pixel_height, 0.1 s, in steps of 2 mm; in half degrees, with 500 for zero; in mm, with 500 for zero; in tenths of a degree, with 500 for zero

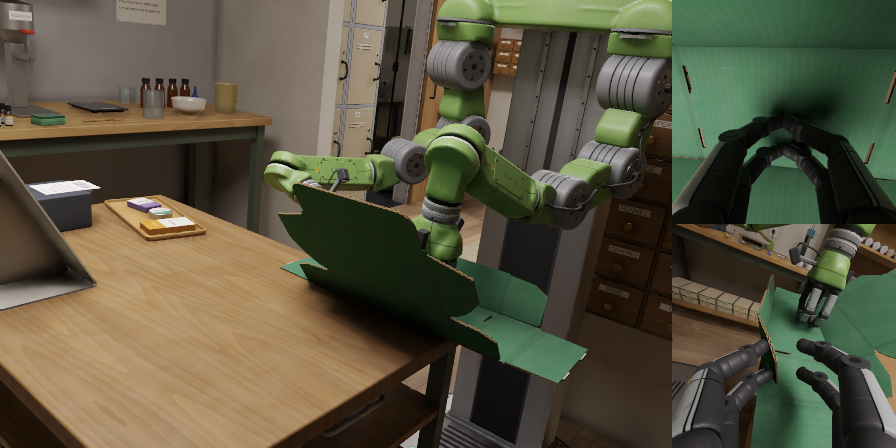R 82 366 1075, 65 34 -68, -58 -34 -74, 30, tips 18 -24 146, 18 22 146, -18 22 146, -18 -21 146. L 174 400 908, -9 99 6, 78 11 -62, 0, tips 19 3 145, 18 -6 146, -18 -5 146, -18 5 146. Base. Camera 1277, 3 30 96, 100 -9 0

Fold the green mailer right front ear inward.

R358244458504503496470t500516494i500479492m500479492r500522491 L416309429501500499500t500478488i500534478m500533478r500468479 B500500500
